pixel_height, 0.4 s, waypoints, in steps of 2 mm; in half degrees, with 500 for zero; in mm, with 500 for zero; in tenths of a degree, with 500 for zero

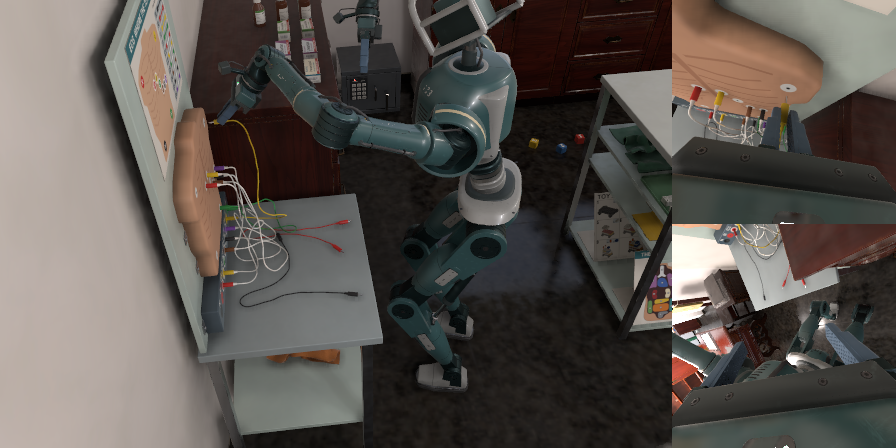R 43 851 1585, -10 80 -59, 3 59 80, 110. L -335 863 1360, -68 73 -6, -9 -1 100, 11. Base. Camera 2028, -3 68 73, 100 4 0

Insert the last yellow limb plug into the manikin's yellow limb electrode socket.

R363065589501500500500 L220117583500499499489 B500500500
